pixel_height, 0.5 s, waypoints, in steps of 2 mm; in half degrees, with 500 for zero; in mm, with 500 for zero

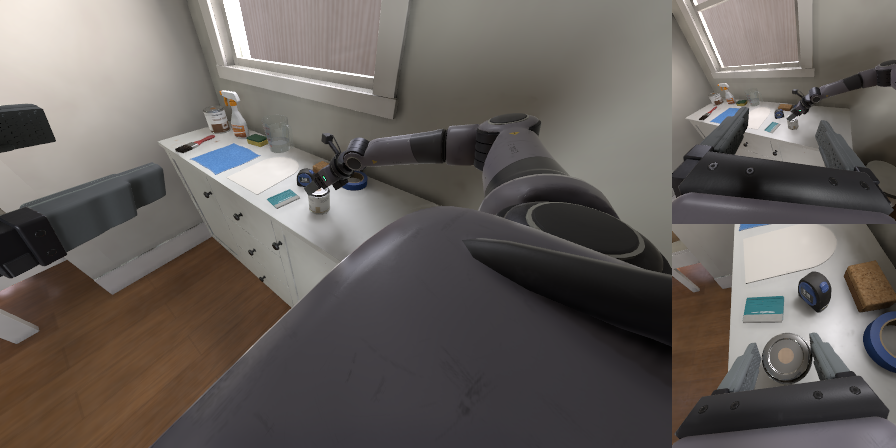R -59 396 613, -55 71 45, 63 0 77, 69. L -194 79 164, 26 16 95, 90 32 -30, 94. Camera 1290, 0 68 73, 100 0 0

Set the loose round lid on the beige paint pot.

R316185445499500499525 L085155605
